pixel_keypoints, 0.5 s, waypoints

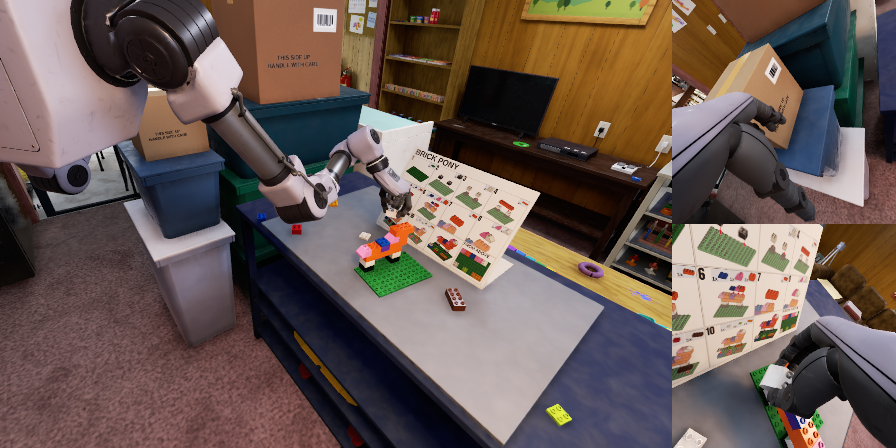R 170 -39 980, -5 84 54, 91 26 -32, 25, tips 16 26 124, 22 66 125, 5 66 125, -12 43 56, -28 40 51. L -640 -325 988, -5 84 54, -18 52 -84, 96, tips 15 12 123, 26 -105 124, 5 -106 125, -16 -106 122, -40 -102 103. Base. Camera 642, 5 -84 -53

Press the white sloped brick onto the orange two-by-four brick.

R572419469560473473569480469t504535485i498481494m500483493r500500500l500500500 L275273500 B500500500
